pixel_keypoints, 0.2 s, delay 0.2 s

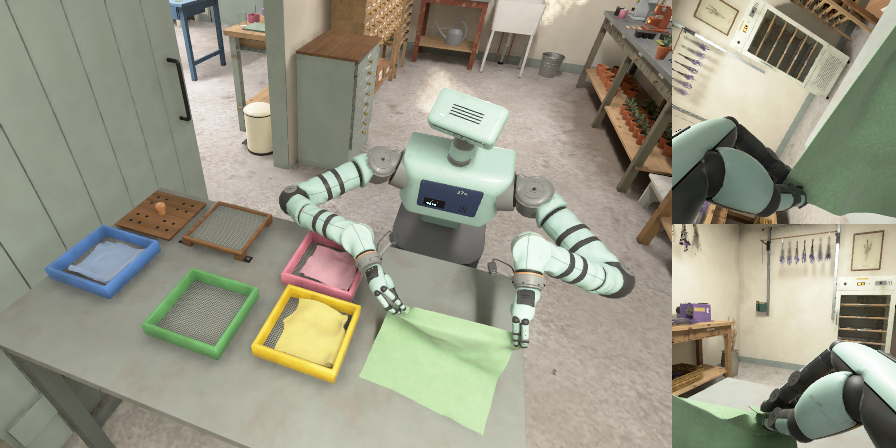R 147 193 900, 63 78 4, -29 28 -92, 0, tips 11 33 105, 19 39 104, 3 39 106. L 391 253 843, 5 96 29, 39 -28 88, 0, tips 12 -32 105, 16 -41 105, 3 -42 105. Base. Camera 858, 4 -77 -63

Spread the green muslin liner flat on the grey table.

R528564499561620502560629495t503515494i498493497m502494497 L683600496t502482493i501511496m501505497 B498502500
